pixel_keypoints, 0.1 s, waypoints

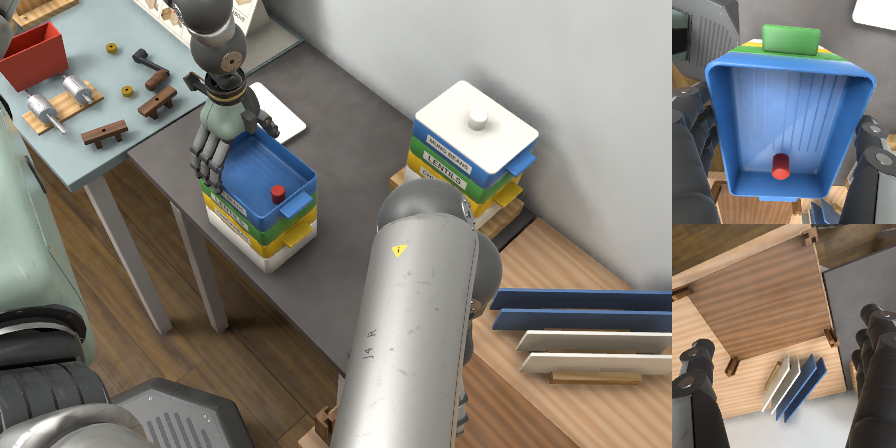R 99 167 759, -2 55 84, -47 -75 47, 126, tips 0 -75 145, 23 74 147, 0 74 147, -23 74 147. L -160 -114 1079, 0 55 84, 70 -60 39, 125, tips 0 76 145, 23 -67 147, 0 -67 147, -23 -67 147. Base. Camera 1028, 2 -55 -84

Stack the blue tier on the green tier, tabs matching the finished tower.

R599648500618794500552636500 L394321501436361502369434499t500501500i500499500m500499500r500499500 B500500500
